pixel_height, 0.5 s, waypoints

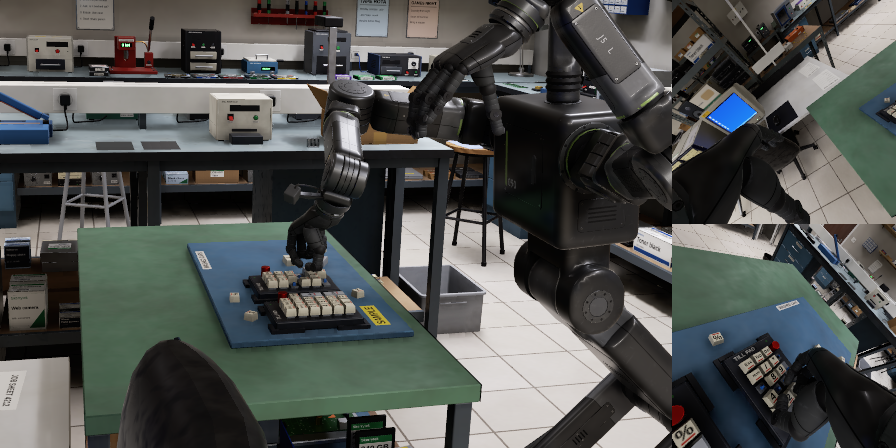R -36 533 1691, 4 100 -6, -58 7 81, 6, tips 18 33 105, 18 63 106, 6 44 72, -9 40 64, -21 39 57. L 166 178 1222, 0 100 0, 96 0 27, 96, tips 15 12 123, 21 -106 124, 4 -106 125, -13 -107 122, -28 -104 102. Base. Camera 589, 1 25 97, 100 -4 0

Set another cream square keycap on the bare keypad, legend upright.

R334273055502397503506t499496501i499502501m500500503r500500503l500500502 L456126411500500500500 B499501500
